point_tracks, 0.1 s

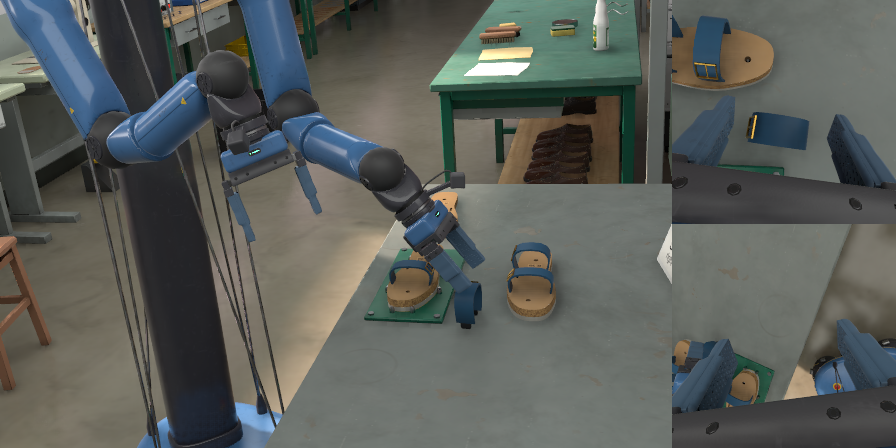R -79 -7 1310, 38 91 15, -92 39 -7, 94. L 222 79 1491, 65 76 6, -36 38 -85, 87. Base. Camera 741, -10 -92 -37
0: (249.7, 142.5, 1.291)
1: (317.1, 203.1, 1.313)
2: (245.7, 233.2, 1.306)
10: (420.9, 215.7, 1.484)
11: (459.3, 283.8, 1.445)
12: (474.4, 256.7, 1.537)
base: (0.000, 0.000, 0.000)

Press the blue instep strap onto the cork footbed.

0: (249.9, 142.6, 1.291)
1: (317.3, 203.2, 1.313)
2: (245.9, 233.2, 1.306)
10: (420.7, 216.0, 1.485)
11: (459.0, 284.1, 1.446)
12: (474.2, 257.1, 1.537)
